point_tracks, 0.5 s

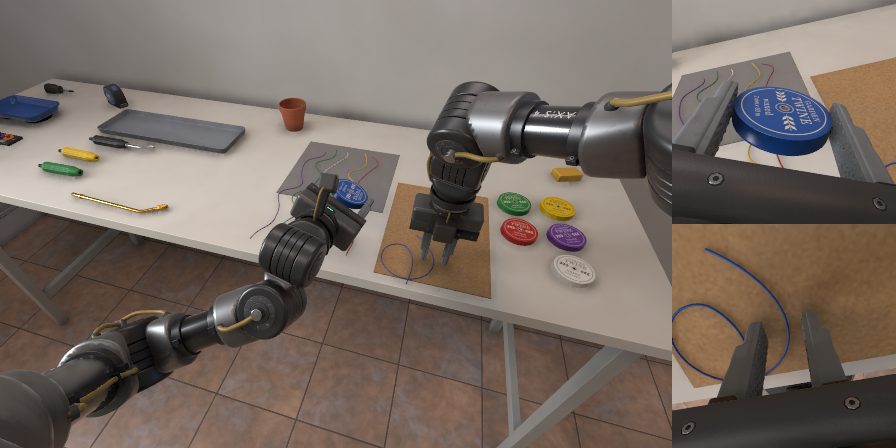R 184 57 658, 0 72 69, 96 19 -20, 28. L 26 -58 650, 41 -49 77, 82 57 -7, 69. Camera 515, 0 -73 -69
0: (448.0, 204.8, 0.575)
1: (420.8, 251.1, 0.663)
2: (447.0, 256.4, 0.653)
10: (320.4, 223.3, 0.557)
11: (369.0, 205.3, 0.646)
12: (329.4, 177.9, 0.653)

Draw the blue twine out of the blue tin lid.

0: (447.4, 210.1, 0.581)
1: (421.3, 255.4, 0.668)
2: (445.6, 260.5, 0.659)
10: (320.4, 223.2, 0.557)
11: (367.0, 203.8, 0.647)
12: (331.5, 179.2, 0.652)
